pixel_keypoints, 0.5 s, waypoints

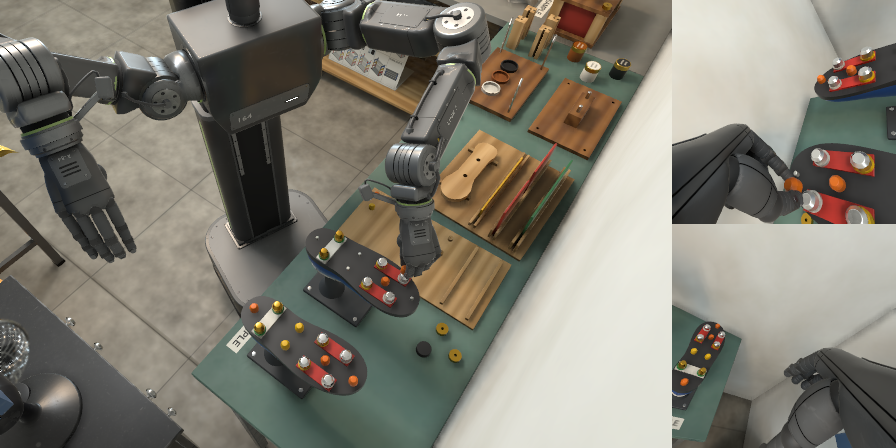R -293 -4 645, -2 55 83, 52 71 -46, 81, tips 13 -10 103, 18 89 104, 3 90 105, -11 90 102, -24 88 86. L 128 81 884, -2 55 84, -20 -82 53, 5, tips 13 -26 105, 13 -50 106, 6 -37 56, -8 -34 50, -18 -34 45. Base. Camera 1015, 2 -55 -83

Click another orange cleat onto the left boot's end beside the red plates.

R241405500268455500292535500 L588550499575591496579606500t502492498i501508498m500500500r500499499l500500500 B500500500
